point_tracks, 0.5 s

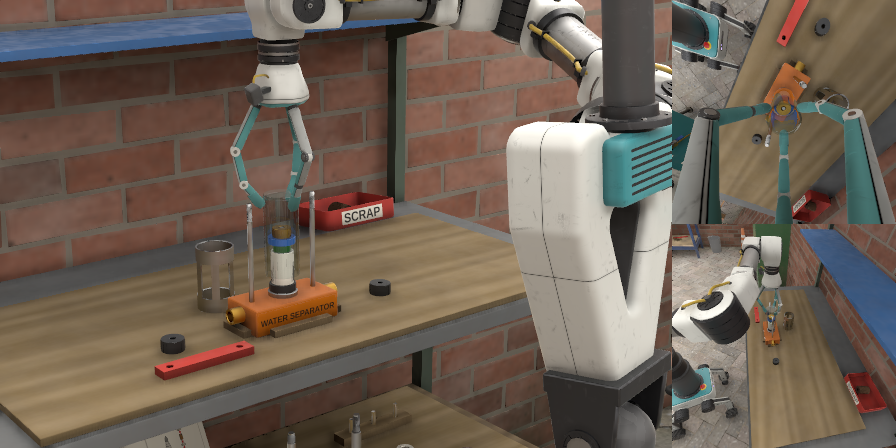R -81 -36 1649, 0 96 28, -61 -22 76, 46, tips 0 -29 198, 26 15 199, -26 15 199. Base. Camera 637, -1 -96 -29
0: (278.6, 118.4, 1.615)
1: (292.9, 203.5, 1.624)
2: (267.2, 194.1, 1.675)
3: (0.000, -0.029, 0.198)
4: (0.026, 0.015, 0.199)
5: (-0.026, 0.015, 0.199)
base: (0.000, 0.000, 0.000)

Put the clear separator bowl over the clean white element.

0: (279.1, 140.6, 1.624)
1: (290.3, 224.0, 1.638)
2: (270.4, 216.2, 1.678)
3: (0.000, -0.016, 0.195)
4: (0.007, 0.004, 0.193)
5: (-0.006, 0.003, 0.193)
